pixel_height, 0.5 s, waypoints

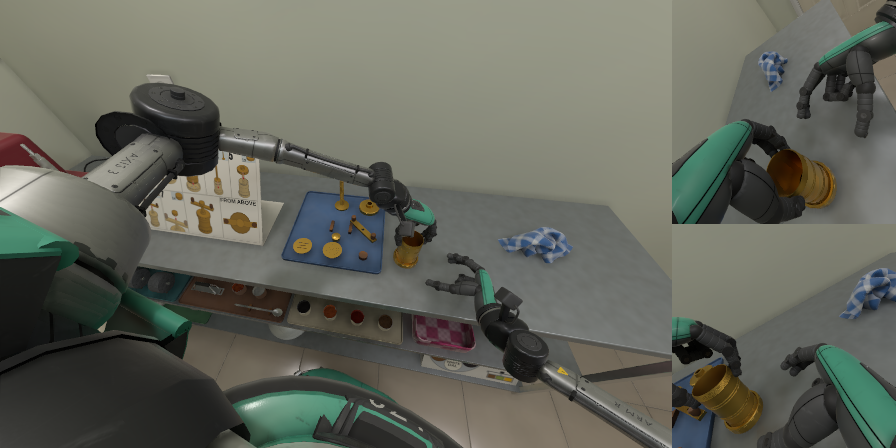R 254 506 278, -59 49 64, 74 0 67, 83, tips 15 -2 125, 24 96 125, 6 96 125, -10 40 66, -21 39 60. L 185 473 350, 0 100 1, -98 0 -18, 49, tips 16 -14 124, 24 -79 125, 6 -78 125, -10 -43 56, -22 -41 51. Base. Head 23 46. Camera 560, -2 76 65, 100 3 0

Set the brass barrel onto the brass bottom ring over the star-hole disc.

R442270053500500500501t500500500i499500500m500500500r500500499l500500500 L410240083499582500485t501470493i498517497m501512497r500500500l501501501 B500500500
